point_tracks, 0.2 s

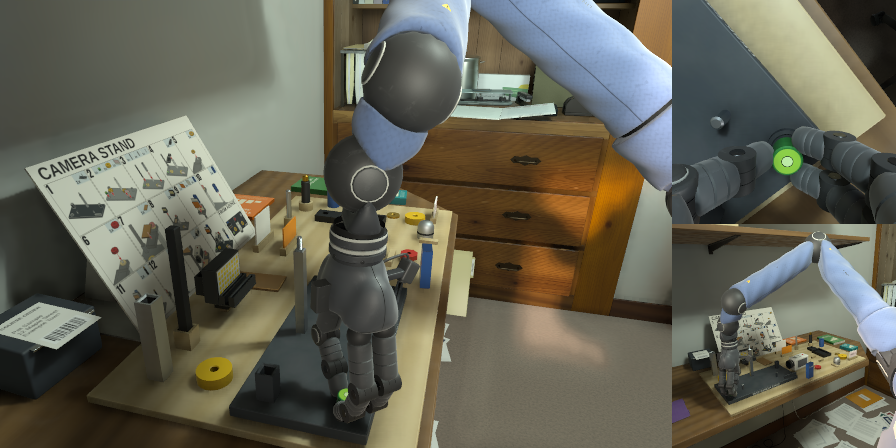R 13 196 573, -5 93 36, 50 34 -80, 12, tips 0 -19 176, 15 15 177, -15 16 178. Base. Camera 461, 0 -92 -39
0: (352.6, 300.9, 0.529)
1: (339.1, 382.3, 0.585)
2: (353.1, 398.9, 0.560)
3: (0.000, -0.019, 0.176)
4: (0.015, 0.015, 0.177)
5: (-0.015, 0.016, 0.178)
base: (0.000, 0.000, 0.000)

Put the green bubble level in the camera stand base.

0: (352.4, 304.2, 0.531)
1: (341.4, 388.1, 0.583)
2: (350.2, 398.6, 0.567)
3: (0.000, -0.006, 0.171)
4: (0.015, 0.007, 0.174)
5: (-0.015, 0.006, 0.174)
